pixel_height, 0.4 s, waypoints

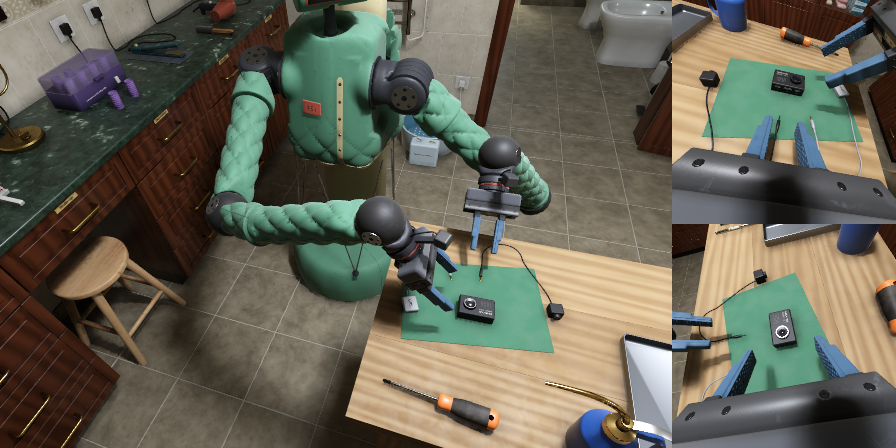R 177 673 453, 64 74 -18, -27 0 -96, 82. L 279 693 565, -24 58 -78, -96 0 29, 32. Camera 753, -5 73 68, 100 7 0

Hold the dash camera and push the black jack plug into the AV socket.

R450287074500500500497 L482246058501500500497
